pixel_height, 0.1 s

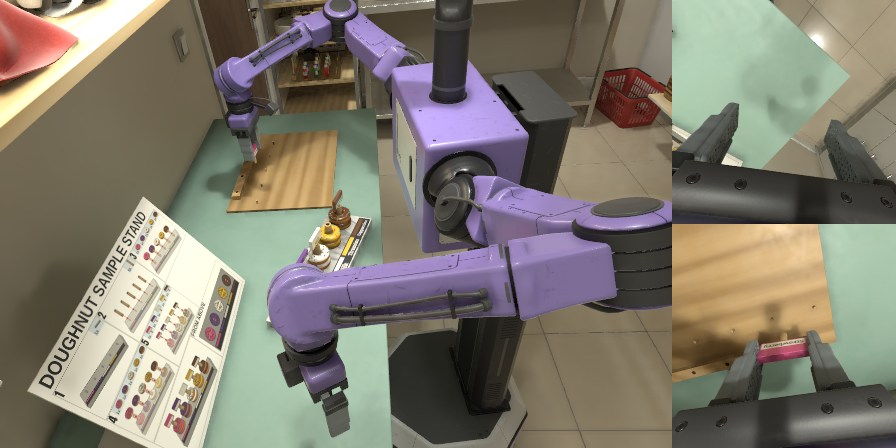R -292 633 1069, 0 100 0, -14 0 -99, 49. L -78 609 335, 0 100 0, 42 0 -91, 94. Base. Camera 780, -6 65 76, 100 10 0

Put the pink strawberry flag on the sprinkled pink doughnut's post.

R255162153500504500493 L323394171 B500500500
